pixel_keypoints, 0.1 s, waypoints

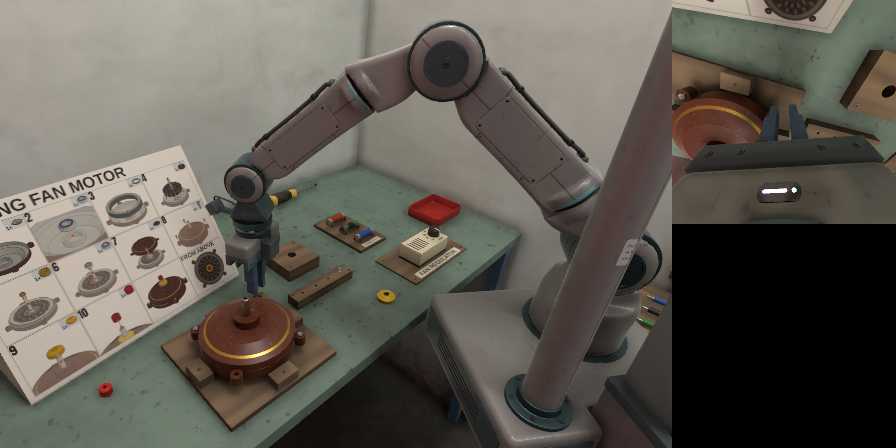R -154 116 829, -5 86 50, 39 -44 81, 15. Camera 590, 5 -86 -51

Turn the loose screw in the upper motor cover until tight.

R414511490410597494425585488
